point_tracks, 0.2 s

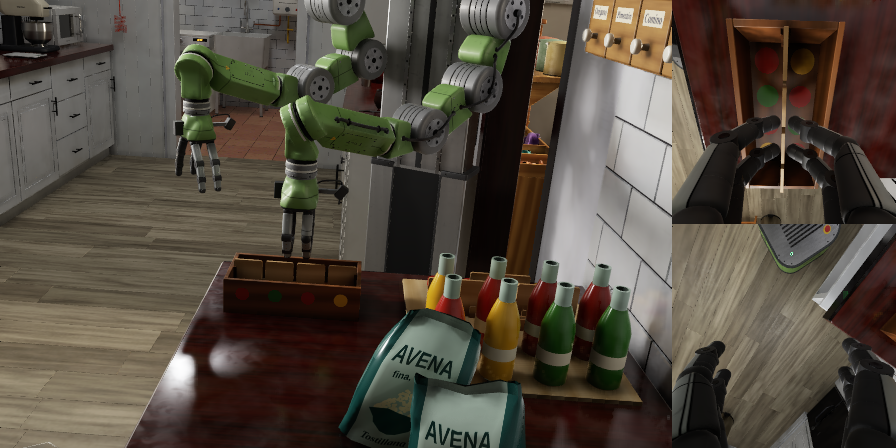R -318 -106 1569, -6 94 33, 53 31 -79, 126, tips 18 -74 147, 18 74 147, -18 74 147, -18 -74 147. L -74 50 1324, -6 94 33, -5 33 -94, 8, tips 18 12 146, 18 -12 146, -18 -12 146, -18 11 146. Base. Camera 604, 6 -94 -33
0: (196.0, 125.3, 1.529)
1: (185.3, 169.0, 1.627)
2: (208.8, 185.3, 1.512)
3: (0.018, -0.074, 0.147)
4: (0.018, 0.074, 0.147)
5: (-0.018, 0.074, 0.147)
6: (-0.018, -0.074, 0.147)
10: (299.4, 189.5, 1.285)
11: (295.9, 251.3, 1.311)
12: (297.4, 246.1, 1.338)
13: (0.018, 0.012, 0.146)
14: (0.018, -0.012, 0.146)
15: (-0.018, -0.012, 0.146)
16: (-0.018, 0.011, 0.146)
base: (0.000, 0.000, 0.000)

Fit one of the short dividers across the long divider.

0: (196.2, 125.2, 1.530)
1: (185.4, 168.9, 1.627)
2: (208.9, 185.2, 1.512)
10: (313.7, 181.9, 1.277)
11: (309.7, 246.3, 1.293)
12: (311.7, 237.1, 1.340)
13: (0.018, 0.024, 0.146)
14: (0.018, -0.024, 0.146)
15: (-0.018, -0.024, 0.146)
16: (-0.018, 0.023, 0.146)
